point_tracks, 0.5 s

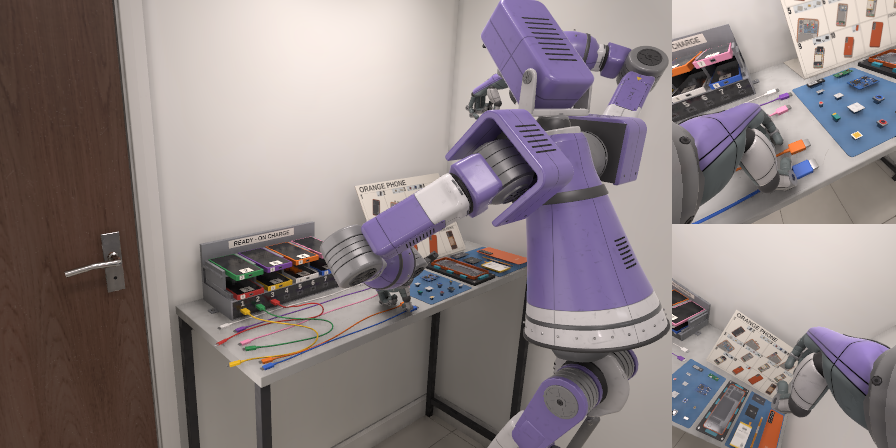R 431 -303 1458, -1 96 27, -63 -22 74, 11, tips 17 28 106, 17 66 108, 6 43 74, -10 40 66. L 172 226 1344, 28 85 44, 60 21 -78, 13, tips 18 -27 107, 17 -66 108, 6 -44 74, -10 -40 66. Base. Camera 1428, 1 -96 -27
0: (485.1, 77.5, 1.426)
1: (486.0, 120.4, 1.446)
2: (476.9, 119.7, 1.470)
3: (0.017, 0.028, 0.106)
4: (0.017, 0.066, 0.108)
5: (0.006, 0.043, 0.074)
6: (-0.010, 0.040, 0.066)
10: (388.5, 270.5, 1.291)
11: (402.8, 308.5, 1.331)
12: (394.4, 304.4, 1.357)
13: (0.018, -0.027, 0.107)
14: (0.017, -0.066, 0.108)
15: (0.006, -0.044, 0.074)
16: (-0.010, -0.040, 0.066)
base: (0.000, 0.000, 0.000)

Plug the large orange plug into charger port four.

0: (485.2, 77.5, 1.426)
1: (486.1, 120.3, 1.446)
2: (476.9, 119.7, 1.470)
10: (393.5, 270.6, 1.301)
11: (407.4, 308.2, 1.342)
12: (399.2, 304.3, 1.367)
13: (0.018, -0.028, 0.107)
14: (0.017, -0.067, 0.108)
16: (-0.010, -0.040, 0.065)
